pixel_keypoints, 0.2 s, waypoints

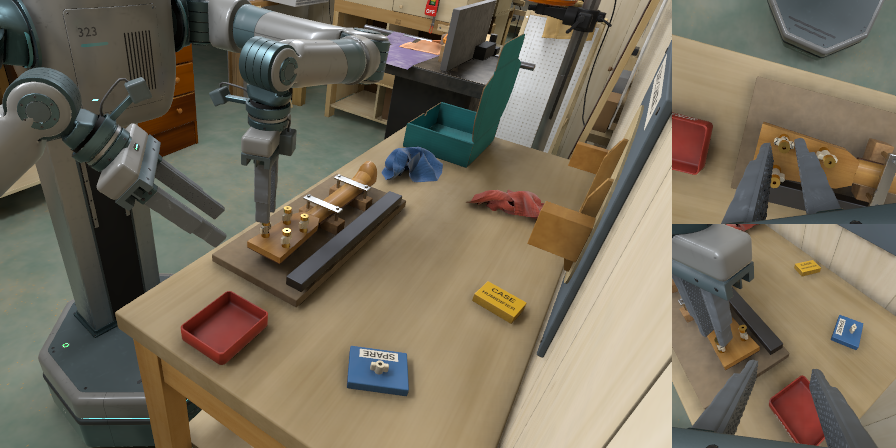R -181 -2 694, 63 54 56, 22 56 -79, 62. L -127 -25 841, -11 82 56, 16 -54 83, 27. Base. Camera 581, 10 -82 -56

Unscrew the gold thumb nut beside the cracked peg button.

R310424500 L431399509 B500500500
